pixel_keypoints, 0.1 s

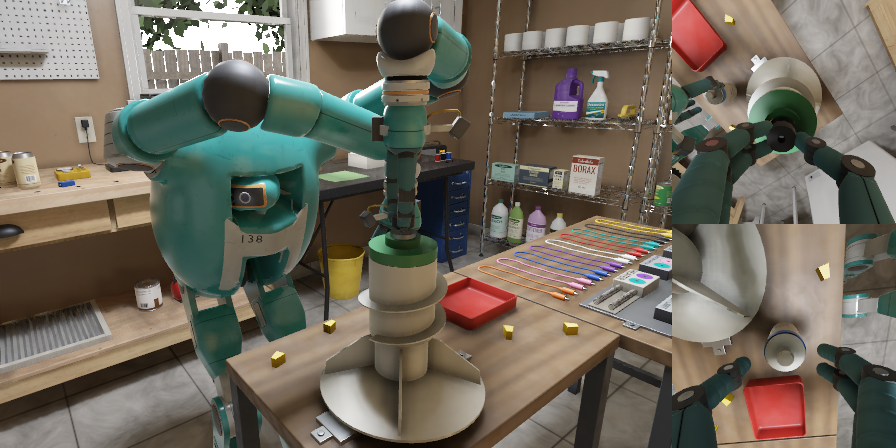R 119 90 844, 2 95 30, -56 -23 80, 72, tips 0 -45 145, 12 44 146, -12 44 146. L 91 -12 612, 2 95 30, -6 30 -95, 21, tips 0 19 144, 12 -20 146, -12 -18 146. Base. Camera 459, -3 -96 -29

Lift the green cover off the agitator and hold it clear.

R562478500579582497545557502t500500500i500501500m500500500 L568351498572488511561481484t500464479i500531486m500529486 B500500500
